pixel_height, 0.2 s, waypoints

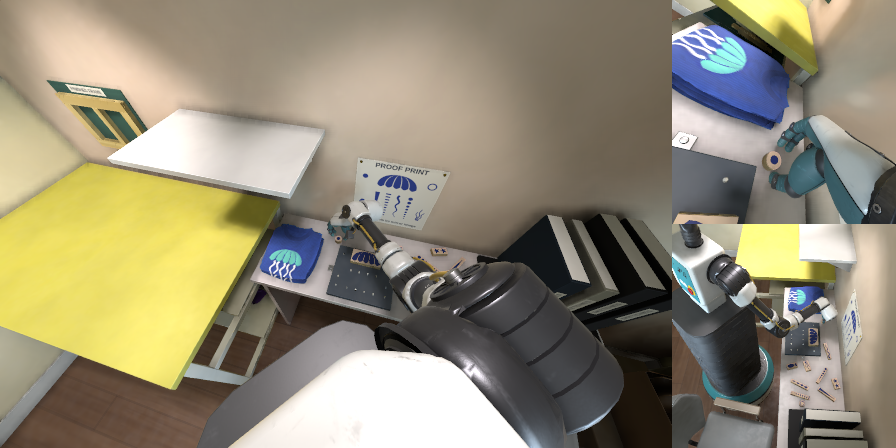R 15 763 537, 1 100 0, -87 0 50, 39, tips 15 19 124, 24 74 126, 6 74 125, -10 40 66, -22 39 59. Base. Head -34 52. Camera 806, 0 79 61, 100 0 0

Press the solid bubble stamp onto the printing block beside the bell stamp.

R338236031501500500498t500502500i500497500m500497500r499500500l500500500 B500500500 E501500
